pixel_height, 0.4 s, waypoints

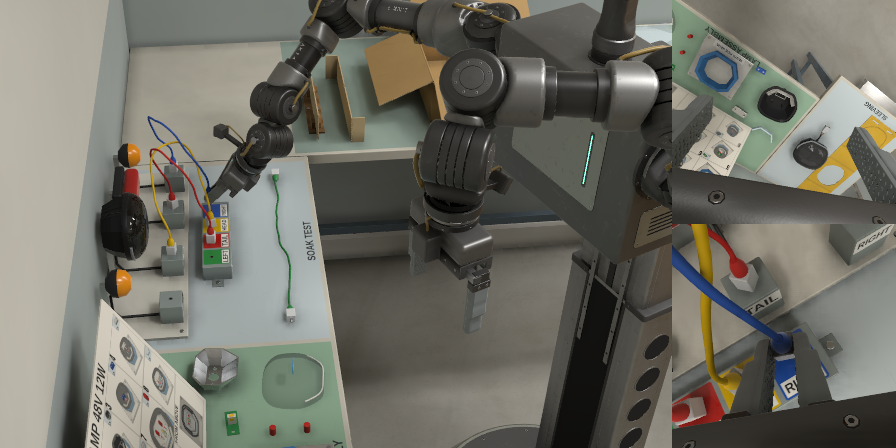R -254 1315 1767, -62 77 15, 23 0 97, 17. L 142 859 951, 0 100 0, 48 0 -87, 110. Base. Camera 1397, 1 62 79, 100 -1 0

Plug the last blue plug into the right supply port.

R212199068500500500483 L443292537 B500500500
